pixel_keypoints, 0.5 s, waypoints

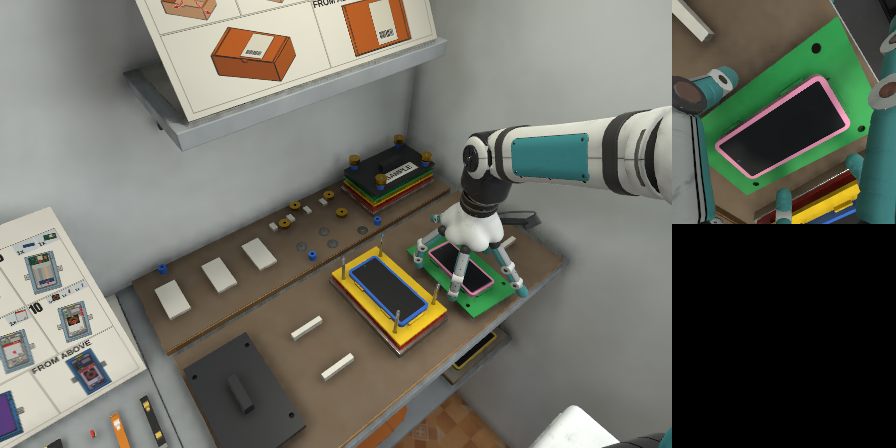R 236 77 764, 1 71 70, -85 38 -37, 133, tips 0 -74 147, 113 -37 129, 44 60 146, -44 60 146, -111 -36 131. Base. Camera 648, -1 -71 -70

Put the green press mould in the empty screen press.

R634499514648540513588591512t500500500i500500500m500500500r500500500l499500498 B500500500
